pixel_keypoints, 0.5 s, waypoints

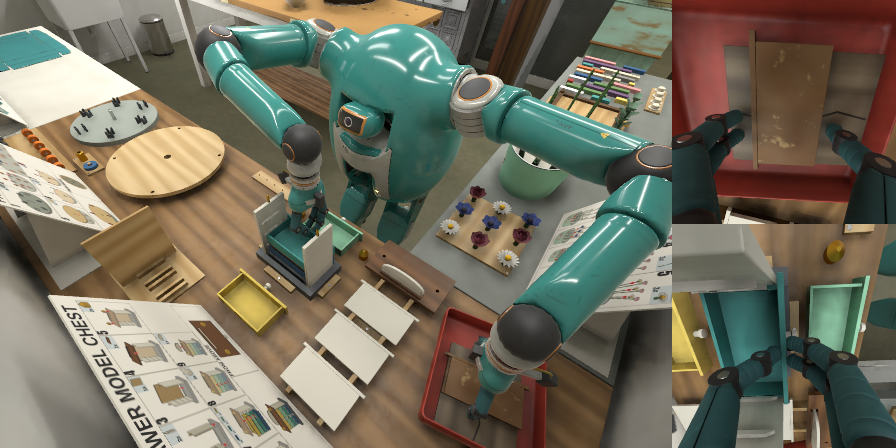R -64 10 740, -1 66 75, 64 -57 51, 3, tips 0 -11 145, 12 10 146, -12 9 147. L 268 299 588, 6 66 75, -42 69 -58, 91, tips 0 56 145, 12 -53 147, -12 -53 147. Base. Camera 668, 1 -65 -76

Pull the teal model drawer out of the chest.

R469449500470508503475502498t500516492i500487495m500489495 L661703498635782495644691501t500500500i500499500m500499500
